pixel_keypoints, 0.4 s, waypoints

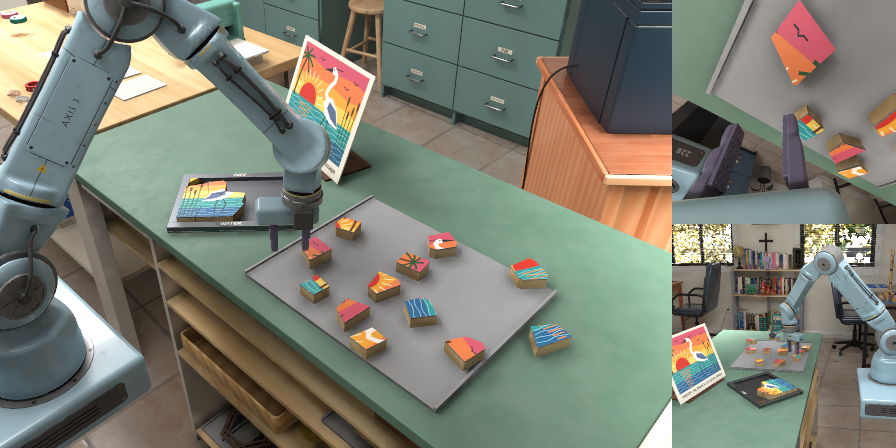R -60 33 1094, -4 81 59, 99 -3 10, 42. Base. Camera 754, -1 -81 -59

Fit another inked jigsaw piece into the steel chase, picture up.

R500492420483572439517589413 B500500500
